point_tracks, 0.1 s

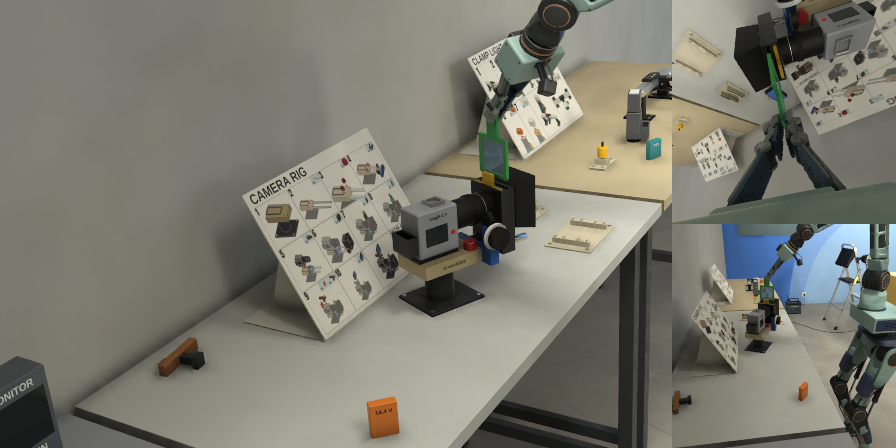R 295 -208 1841, -25 53 81, -86 27 -44, 5. Base. Camera 870, -10 -92 -38
0: (520.9, 67.8, 1.744)
1: (499.9, 109.1, 1.846)
2: (489.3, 111.9, 1.835)
base: (0.000, 0.000, 0.000)

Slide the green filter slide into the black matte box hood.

0: (520.6, 68.8, 1.746)
1: (498.6, 110.2, 1.847)
2: (490.1, 112.5, 1.838)
